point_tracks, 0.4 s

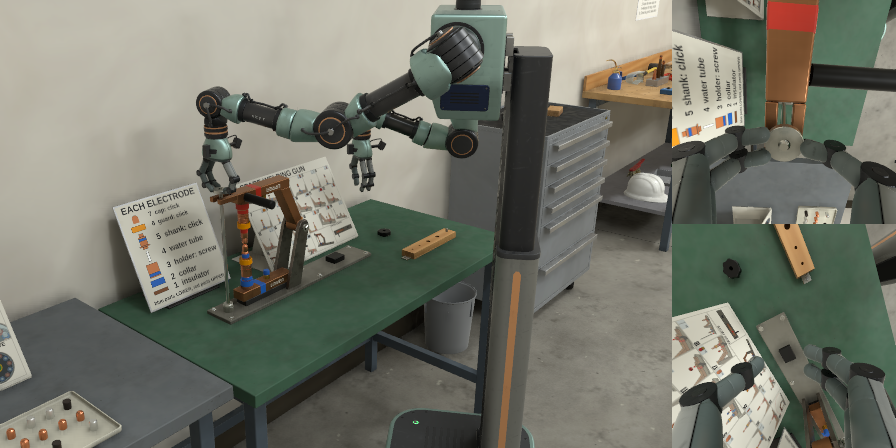R 78 -127 2230, 1 93 36, 43 32 -84, 42, tips 0 -30 145, 12 29 147, -12 29 146. L -300 -82 1835, 1 93 36, 76 23 -60, 28, tips 0 24 130, 12 -21 131, -12 -20 131. Base. Camera 940, -1 -93 -36
0: (360.1, 145.6, 2.187)
1: (355.5, 180.0, 2.256)
2: (364.5, 185.4, 2.204)
3: (0.000, -0.030, 0.145)
4: (0.012, 0.029, 0.147)
5: (-0.012, 0.029, 0.146)
10: (216.0, 146.1, 1.792)
11: (225.3, 193.1, 1.821)
12: (213.0, 189.4, 1.850)
13: (0.000, 0.024, 0.130)
14: (0.012, -0.021, 0.131)
15: (-0.012, -0.020, 0.131)
base: (0.000, 0.000, 0.000)

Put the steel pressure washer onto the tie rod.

0: (360.0, 145.6, 2.186)
1: (355.4, 180.0, 2.256)
2: (364.5, 185.5, 2.204)
3: (0.000, -0.029, 0.145)
4: (0.012, 0.030, 0.147)
10: (216.2, 151.1, 1.798)
11: (223.6, 197.3, 1.830)
12: (215.0, 194.7, 1.850)
13: (0.000, 0.009, 0.122)
14: (0.012, -0.008, 0.124)
15: (-0.012, -0.007, 0.124)
